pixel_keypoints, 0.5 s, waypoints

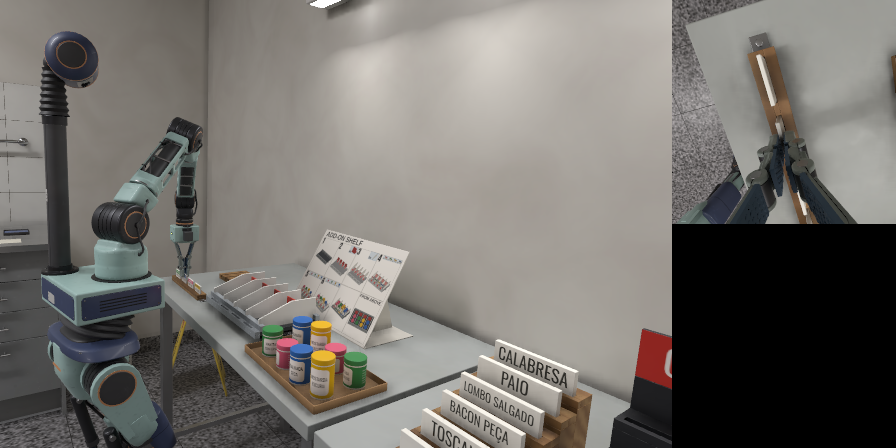R -585 184 1749, -5 99 14, 81 -4 58, 4. Base. Camera 1382, 5 -99 -14

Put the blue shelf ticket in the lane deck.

R353501471352548473355548469 B500500500
